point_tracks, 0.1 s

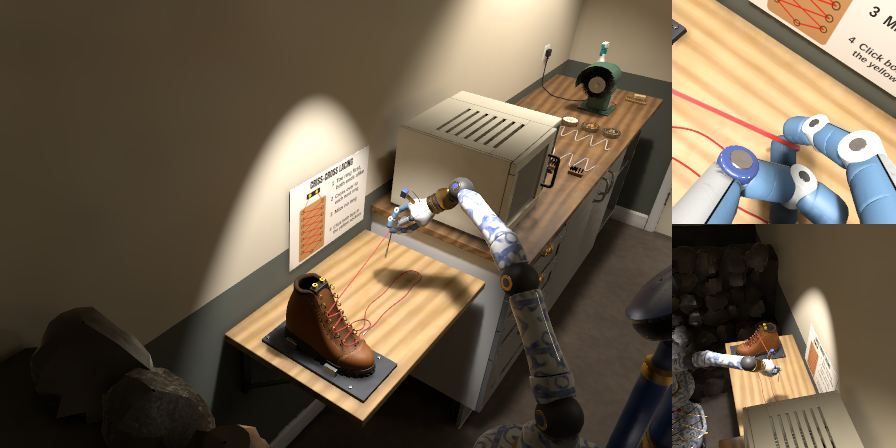R 173 11 1839, -75 43 50, 41 -31 86, 13, tips 0 27 99, 7 4 147, -8 4 147. Base. Camera 2038, 5 -84 -54
0: (422.7, 209.4, 1.778)
1: (389.0, 228.2, 1.824)
2: (392.5, 224.8, 1.853)
3: (0.000, 0.027, 0.099)
4: (0.007, 0.004, 0.147)
5: (-0.008, 0.004, 0.147)
base: (0.000, 0.000, 0.000)

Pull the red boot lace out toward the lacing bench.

0: (423.9, 209.8, 1.795)
1: (390.9, 228.4, 1.843)
2: (394.5, 225.0, 1.871)
3: (0.000, 0.028, 0.100)
4: (0.007, 0.004, 0.146)
5: (-0.007, 0.005, 0.147)
